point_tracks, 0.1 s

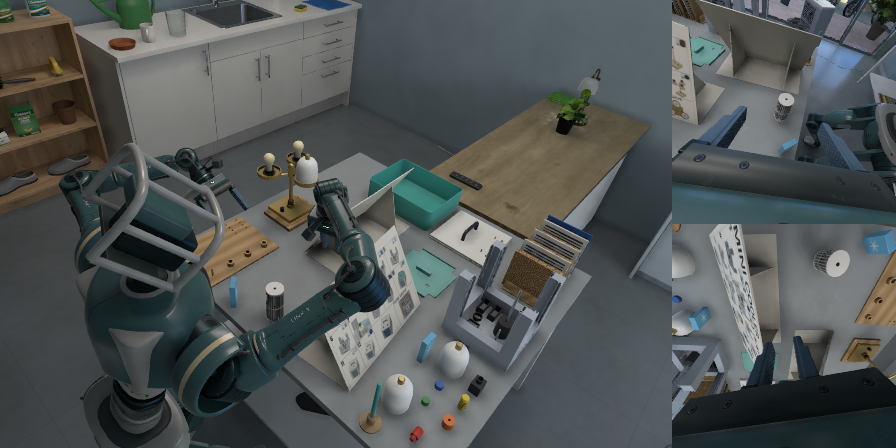R -12 57 1268, 2 63 78, -91 -32 28, 27. L -309 -28 1392, 63 78 3, -57 48 -66, 99. Base. Camera 1193, 8 -77 -63
0: (329.4, 215.7, 1.175)
1: (338.6, 246.8, 1.262)
2: (322.9, 241.1, 1.275)
10: (205.3, 182.2, 1.389)
11: (216.0, 223.4, 1.353)
12: (244.9, 204.5, 1.432)
base: (0.000, 0.000, 0.000)

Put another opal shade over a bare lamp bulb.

0: (329.4, 215.7, 1.174)
1: (338.7, 246.9, 1.261)
2: (323.0, 241.2, 1.274)
10: (205.3, 182.2, 1.389)
11: (216.1, 223.4, 1.352)
12: (245.0, 204.5, 1.432)
base: (0.003, -0.032, -0.001)
